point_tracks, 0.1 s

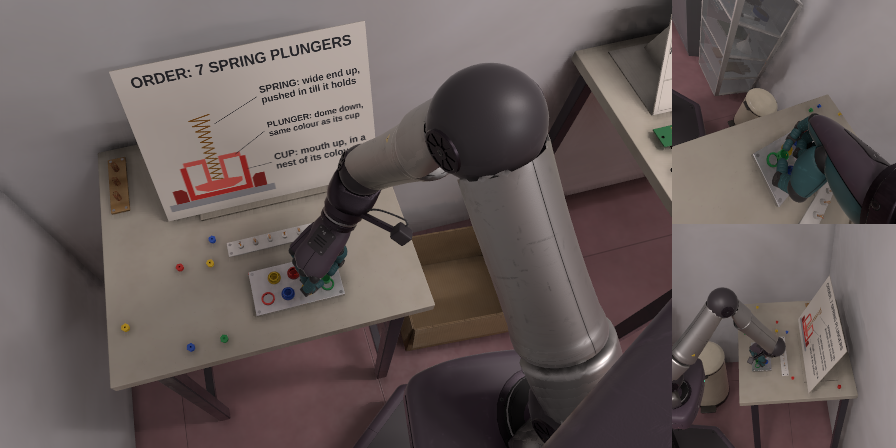R -21 97 928, 2 47 88, -69 65 -33, 5, tips 17 32 107, 18 59 109, 7 44 71, -10 40 63, -21 39 57. Base. Camera 898, -2 -47 -88
0: (320.1, 249.6, 0.822)
1: (328.0, 273.6, 0.932)
2: (318.2, 283.3, 0.924)
3: (0.017, 0.032, 0.107)
4: (0.018, 0.059, 0.109)
5: (0.007, 0.044, 0.071)
6: (-0.010, 0.040, 0.063)
7: (-0.021, 0.039, 0.057)
base: (0.000, 0.000, 0.000)

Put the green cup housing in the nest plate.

0: (321.2, 249.6, 0.823)
1: (328.9, 273.9, 0.933)
2: (319.7, 282.9, 0.925)
3: (0.017, 0.032, 0.106)
4: (0.018, 0.056, 0.107)
6: (-0.010, 0.041, 0.062)
7: (-0.021, 0.040, 0.056)
